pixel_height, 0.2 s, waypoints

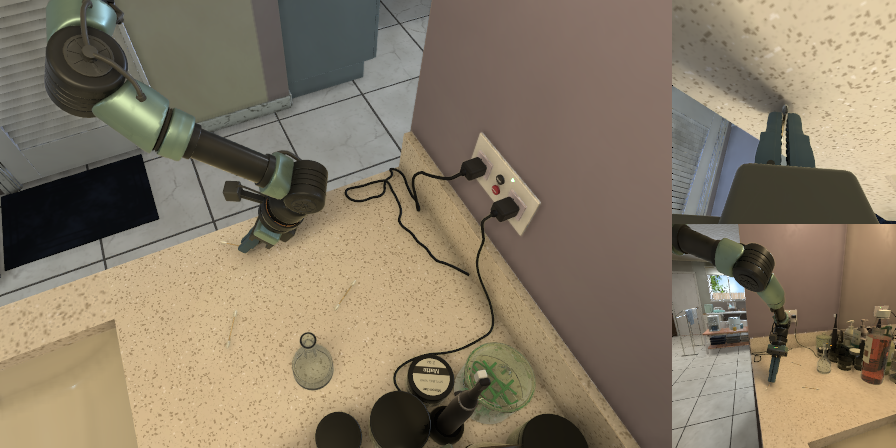R -173 737 444, -51 85 13, -25 0 -97, 4. Camera 762, -1 83 55, 100 1 0

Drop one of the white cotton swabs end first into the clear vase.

R245238075485512489496
